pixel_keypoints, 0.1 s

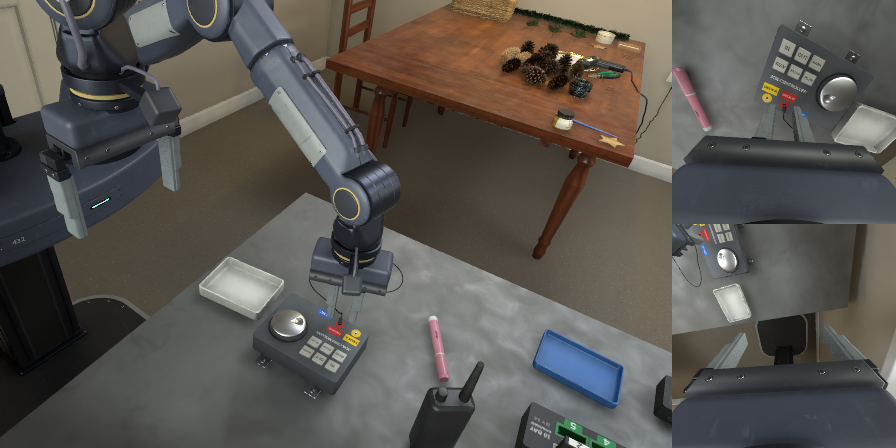R -232 -27 522, -12 78 61, -56 45 -70, 110. L 10 135 730, -12 78 61, -98 -21 7, 24. Camera 617, 12 -78 -61

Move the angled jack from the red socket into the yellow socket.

R274311500 L516550513491628512518637512
